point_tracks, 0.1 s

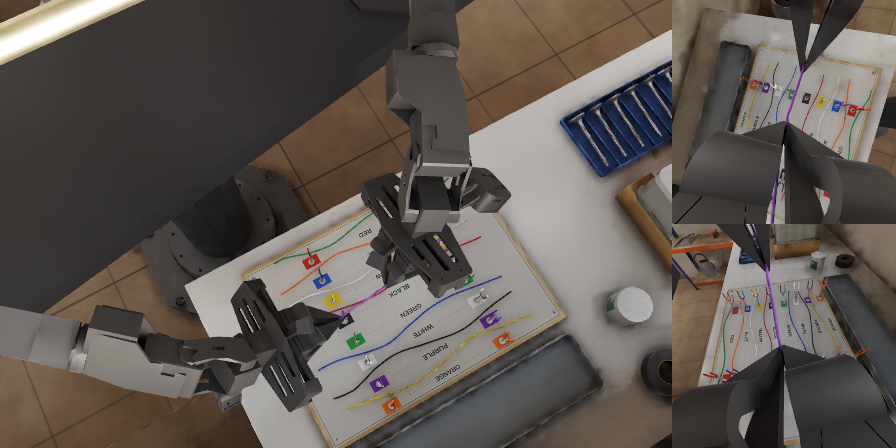R -3 122 754, 72 -11 69, 50 77 -40, 1. L 67 66 727, -14 62 77, -50 -72 49, 1. Camera 1692, -1 -30 -95
0: (252.8, 347.2, 0.672)
1: (328.2, 315.6, 0.758)
2: (336.6, 329.7, 0.750)
10: (416.8, 214.0, 0.635)
11: (387.4, 272.0, 0.732)
12: (397.2, 285.6, 0.722)

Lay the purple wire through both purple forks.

0: (253.0, 347.2, 0.672)
1: (328.4, 315.8, 0.758)
2: (336.6, 329.5, 0.750)
10: (408.5, 220.8, 0.627)
11: (388.4, 272.4, 0.730)
12: (396.8, 285.9, 0.721)
